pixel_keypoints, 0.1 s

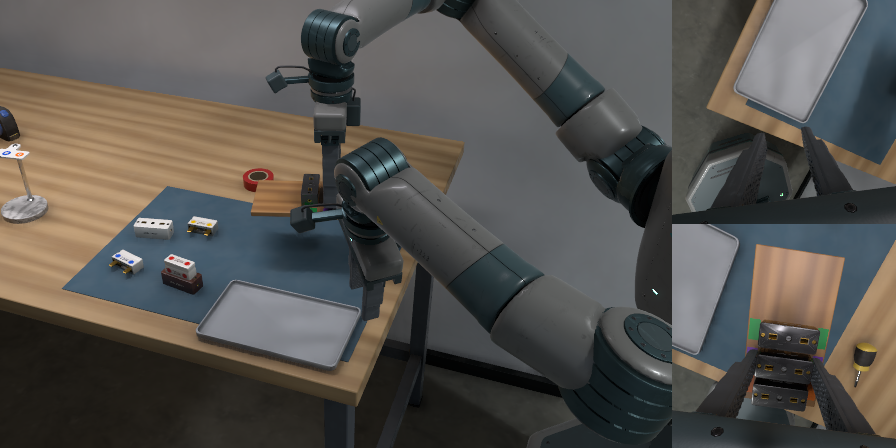R -6 -59 1186, 0 82 57, 4 -56 82, 65. L 40 103 1022, -1 62 79, -30 -75 59, 44. Camera 761, 0 -82 -57

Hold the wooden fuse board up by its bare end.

R493331500500446506486413496 L516545524510552529517601552
